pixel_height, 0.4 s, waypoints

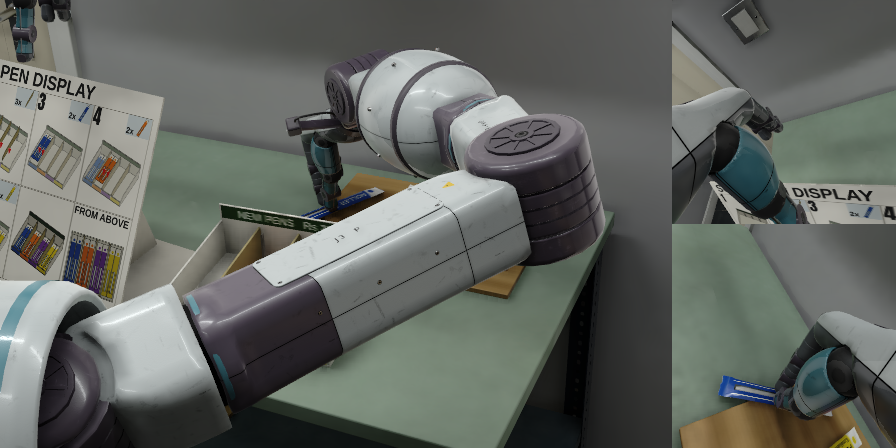R -54 817 1432, -1 100 1, -33 -2 95, 0, tips 20 50 153, 25 65 155, 9 55 86. L -421 531 1416, 0 100 0, -9 0 -100, 119, tips 22 14 152, 30 -130 154, 6 -130 154. Base. Camera 852, -3 52 86, 100 5 0

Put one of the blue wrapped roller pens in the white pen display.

R333188035500522500500t502506498i500494499m500500499 L041028321 B500500500
